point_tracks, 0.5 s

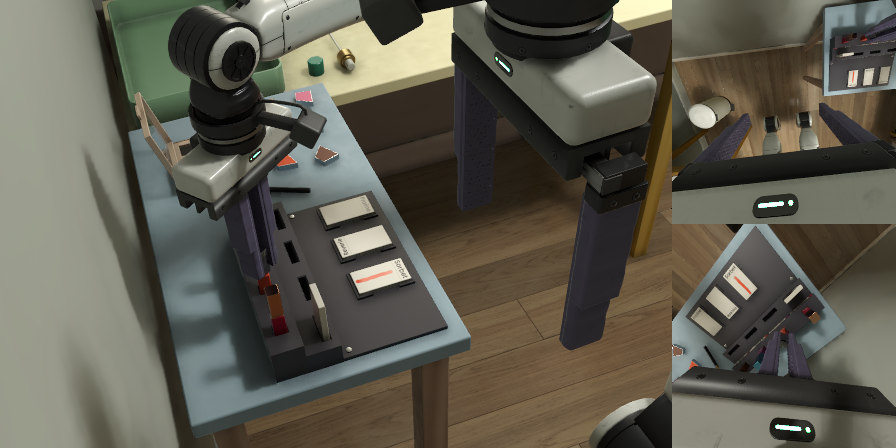R -83 38 853, 8 73 68, -55 60 -58, 13. L 125 19 524, 9 73 68, -34 -62 71, 128. Base. Camera 691, -9 -73 -68
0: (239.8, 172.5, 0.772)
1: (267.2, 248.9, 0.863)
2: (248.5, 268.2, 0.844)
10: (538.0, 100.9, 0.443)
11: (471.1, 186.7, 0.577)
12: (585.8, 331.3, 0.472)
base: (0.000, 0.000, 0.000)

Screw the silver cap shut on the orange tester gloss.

0: (239.3, 174.2, 0.772)
1: (271.2, 258.0, 0.854)
2: (245.1, 261.4, 0.854)
10: (537.8, 101.0, 0.443)
11: (470.9, 186.8, 0.577)
12: (585.6, 331.4, 0.472)
